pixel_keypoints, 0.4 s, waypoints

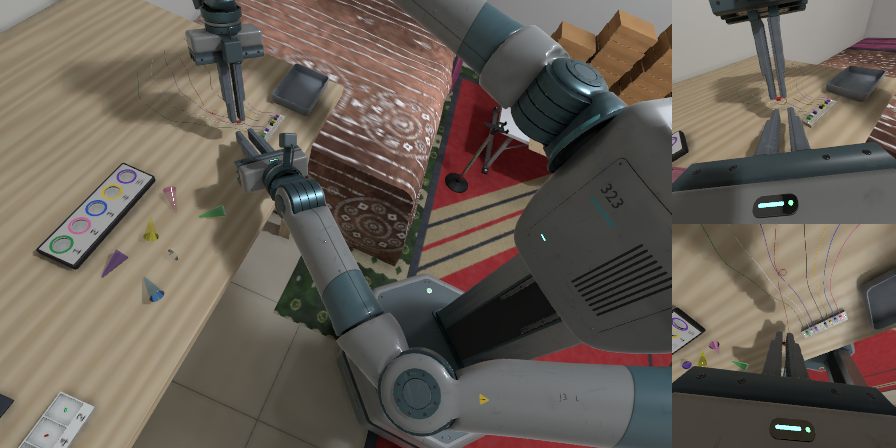R -211 -232 782, -5 72 69, 86 -32 40, 7. L -193 -187 793, -51 -58 64, 86 -32 40, 15. Camera 651, 21 -51 -84

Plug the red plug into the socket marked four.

R393253513395343506409338509 L428406505415366505399370504
